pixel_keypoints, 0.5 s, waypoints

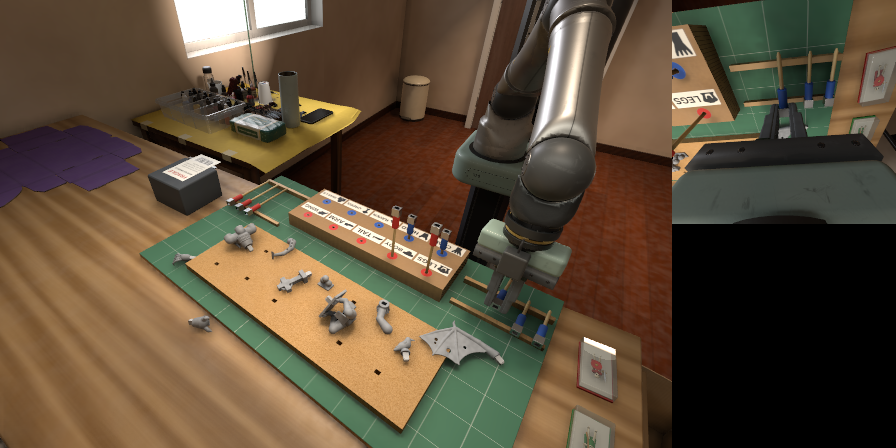R 256 121 553, -8 84 54, 78 39 -50, 13. Base. Camera 491, 0 -79 -61

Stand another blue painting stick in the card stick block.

R655397675624495562635501573 B500500500
